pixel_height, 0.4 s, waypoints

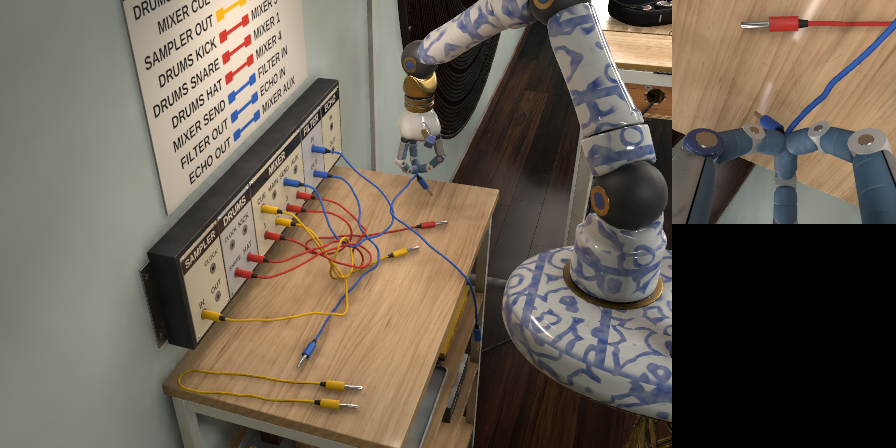R 136 806 1390, -1 100 0, -93 0 36, 0, tips 0 -7 134, 8 6 134, -4 4 133. Base. Camera 896, -3 56 83, 100 5 0

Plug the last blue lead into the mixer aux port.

R420164073500500500500t500511491i485490488m511492489 B500500500
